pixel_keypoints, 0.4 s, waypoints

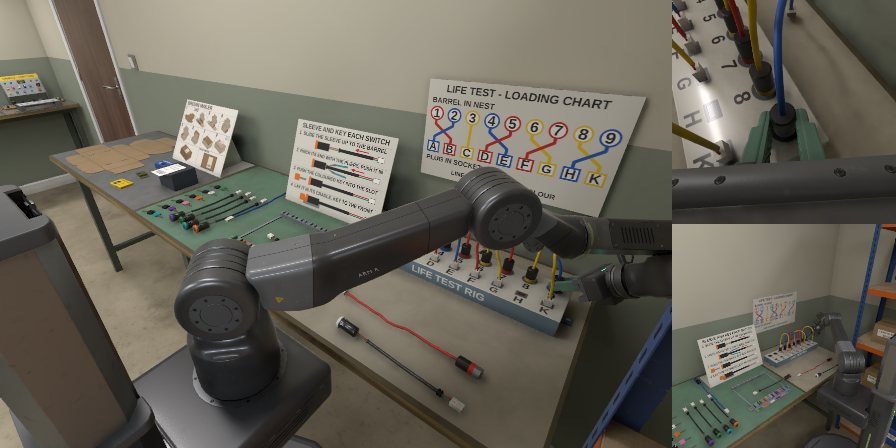R 512 138 810, -35 21 92, 88 -25 39, 22. Base. Camera 605, -2 -86 -51

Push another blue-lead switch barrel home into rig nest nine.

R776582501713594497728583504 B500500500
